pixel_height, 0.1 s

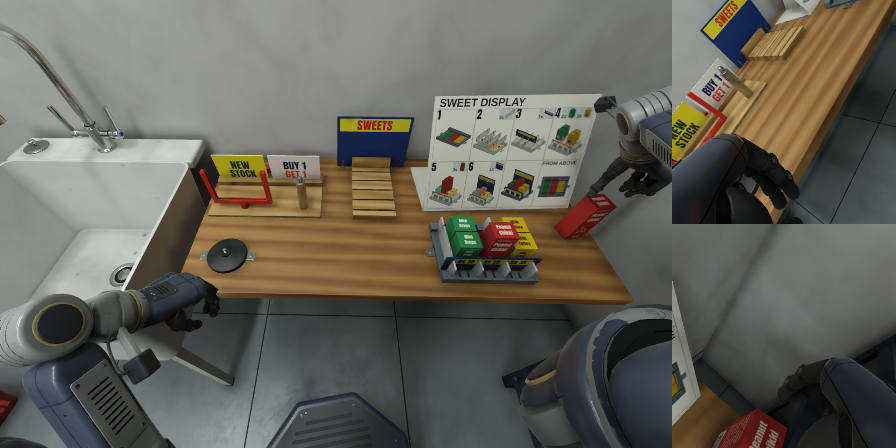R 628 458 457, 0 100 0, 99 0 13, 71, tips 15 4 124, 24 90 126, 6 90 126, -10 40 66, -21 39 60. L -246 513 188, 0 100 0, -51 0 -86, 14, tips 15 -32 124, 24 -61 126, 7 -60 125, -10 -40 66, -22 -40 59. Base. Camera 615, 0 78 62, 100 0 0

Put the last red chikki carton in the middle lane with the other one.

R607193150500500500496t500504500i500498500m500496500r500500500l500500499 L202316102500500500500r500500500l500500500 B500500500
